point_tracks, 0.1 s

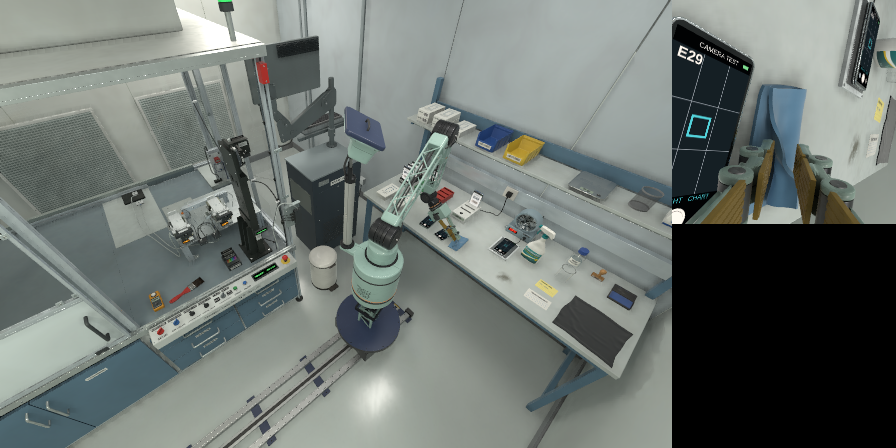R 816 89 1914, 55 84 3, 43 -25 -87, 24. Base. Camera 1450, 0 -71 -70
0: (444.8, 221.3, 1.910)
1: (451.7, 236.7, 1.933)
2: (456.9, 235.3, 1.895)
base: (0.000, 0.000, 0.000)

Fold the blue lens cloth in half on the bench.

0: (444.1, 219.6, 1.908)
1: (450.2, 235.2, 1.937)
2: (456.9, 233.4, 1.887)
